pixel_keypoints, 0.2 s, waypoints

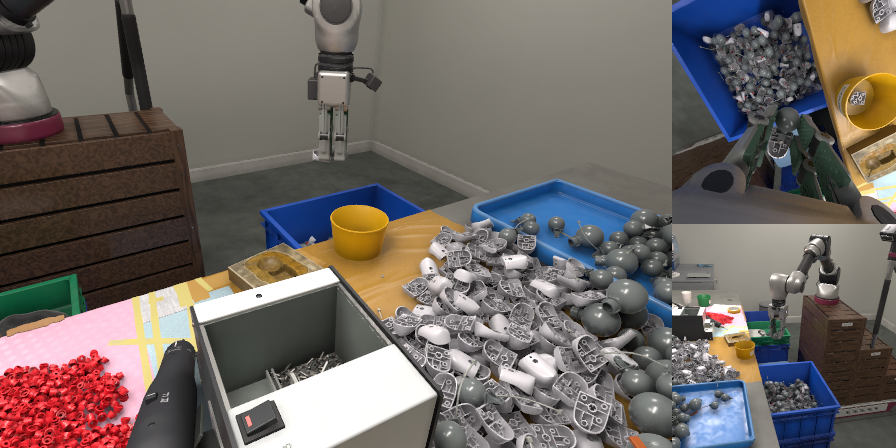R -5 -150 778, -3 88 48, -10 48 -87, 28. Camera 1131, 3 -87 -48

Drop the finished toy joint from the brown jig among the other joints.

R503304568500387559502397569
